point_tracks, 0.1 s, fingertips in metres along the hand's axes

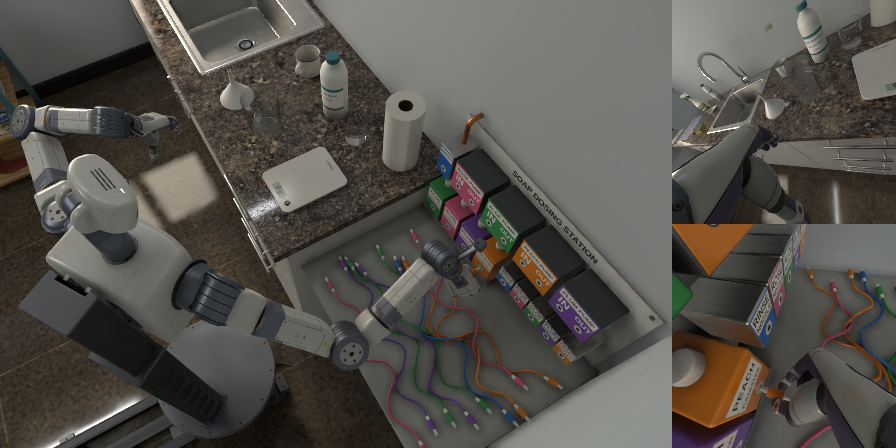R 384 144 1429, 33 -14 93, 45 89 -3, 4, tips 16 33 124, 16 59 126, 6 45 63, -10 43 56, -22 42 51. L -482 -224 1425, 4 50 87, -47 78 -42, 96, tips 15 12 123, 21 -106 124, 4 -106 125, -13 -107 122, -28 -104 102. Base. Camera 1375, -4 -50 -87
0: (465.9, 283.7, 1.317)
1: (467.6, 269.5, 1.429)
2: (471.4, 277.0, 1.429)
3 thumb: (0.016, 0.033, 0.124)
4 index: (0.016, 0.059, 0.126)
5 middle: (0.006, 0.045, 0.063)
6 ring: (-0.010, 0.043, 0.056)
7 little: (-0.022, 0.042, 0.051)
10: (150.7, 115.6, 1.321)
11: (153.2, 159.1, 1.400)
12: (178.0, 130.2, 1.450)
13 thumb: (0.015, 0.012, 0.123)
14 index: (0.021, -0.106, 0.124)
15 middle: (0.004, -0.106, 0.125)
16 ring: (-0.013, -0.107, 0.122)
17 little: (-0.028, -0.104, 0.102)
base: (0.000, 0.000, 0.000)

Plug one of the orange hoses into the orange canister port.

0: (466.7, 282.9, 1.317)
1: (468.6, 269.4, 1.430)
2: (471.9, 275.7, 1.429)
3 thumb: (0.017, 0.043, 0.122)
4 index: (0.018, 0.048, 0.122)
7 little: (-0.021, 0.042, 0.051)
